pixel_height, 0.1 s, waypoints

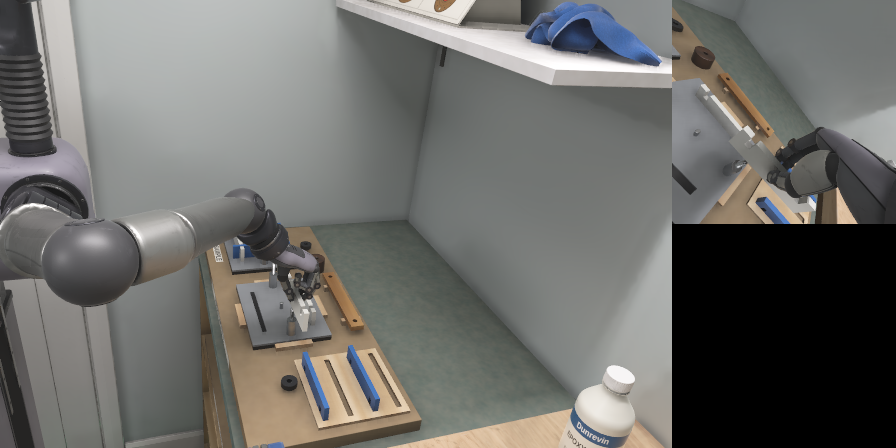R -20 537 777, 1 100 -1, 95 -1 32, 3, tips 13 32 104, 20 47 105, 4 47 105, -8 36 47. Base. Camera 679, 4 45 89, 100 -9 0

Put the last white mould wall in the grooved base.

R267274135501500500497t502517493i498491497m500492496r500500500 B500500500
